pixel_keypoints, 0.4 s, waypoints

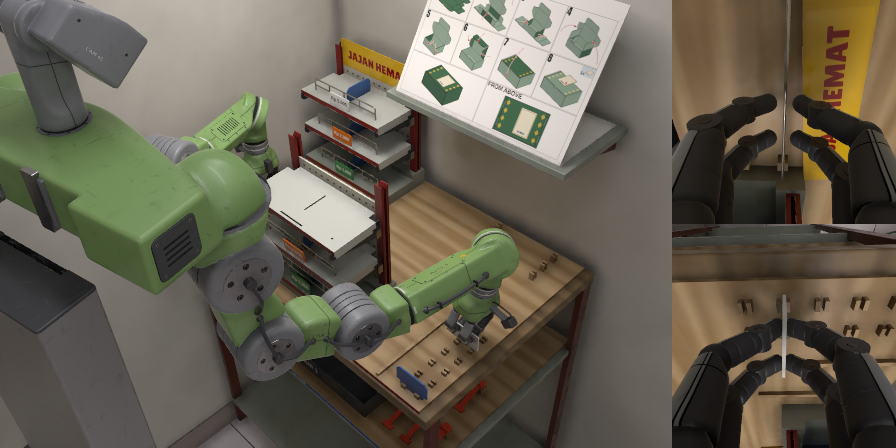R 265 218 1507, -7 66 75, -74 47 -48, 0, tips 19 -5 146, 18 7 146, -18 6 146, -18 -7 145. L -182 -65 1860, 6 77 64, 74 -46 49, 13, tips 18 14 146, 18 -14 146, -18 -14 146, -18 14 146. Base. Camera 2062, -6 -76 -64

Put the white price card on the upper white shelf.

R605537455597582463590590463t500525484i500465476m500465475r500533478 L422402500434455501422465499t500500500i500500500m500500500r500500500 B500500500
